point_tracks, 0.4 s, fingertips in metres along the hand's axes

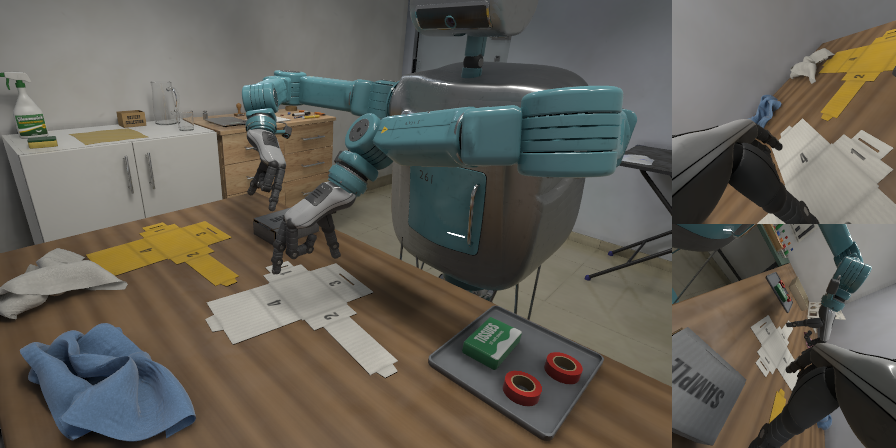R -157 -56 850, -30 93 19, 53 33 -78, 70, tips 15 -11 123, 16 104 124, 6 44 74. L -50 60 676, -6 90 43, 85 -18 50, 68, tips 15 11 123, 15 -101 124, 6 -44 74. Base. Camera 408, 3 -91 -40
0: (276.2, 141.2, 0.828)
1: (252.7, 190.8, 0.885)
2: (269.2, 202.7, 0.815)
3 thumb: (0.015, -0.011, 0.123)
4 index: (0.016, 0.104, 0.124)
5 middle: (0.006, 0.044, 0.074)
10: (307.5, 192.0, 0.624)
11: (327.8, 252.8, 0.698)
12: (281.2, 264.9, 0.654)
13 thumb: (0.015, 0.011, 0.123)
14 index: (0.015, -0.101, 0.124)
15 middle: (0.006, -0.044, 0.074)
base: (0.000, 0.000, 0.000)

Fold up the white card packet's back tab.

0: (274.8, 149.6, 0.777)
1: (252.0, 203.3, 0.825)
2: (265.3, 213.5, 0.773)
3 thumb: (0.015, 0.003, 0.125)
4 index: (0.016, 0.086, 0.120)
10: (327.4, 194.2, 0.593)
11: (333.9, 250.2, 0.681)
12: (296.3, 260.3, 0.644)
13 thumb: (0.015, -0.001, 0.124)
14 index: (0.015, -0.091, 0.126)
15 middle: (0.006, -0.044, 0.075)
